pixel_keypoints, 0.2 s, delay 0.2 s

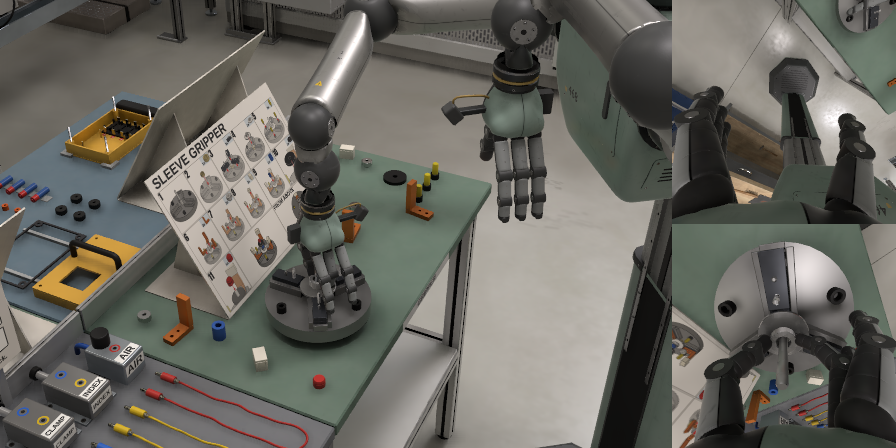R -31 96 1622, 0 81 59, 52 51 -69, 25, tips 0 -23 144, 23 78 145, 0 19 146, -23 78 145. L 232 -63 1242, 1 81 59, -17 -58 80, 126, tips 0 76 145, 23 -74 147, 0 -74 147, -23 -74 147. Base. Camera 1119, -1 -81 -59

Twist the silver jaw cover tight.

R480499499484571497479586501t500515495i500499500m500478491r500499501 L674317500 B500500500
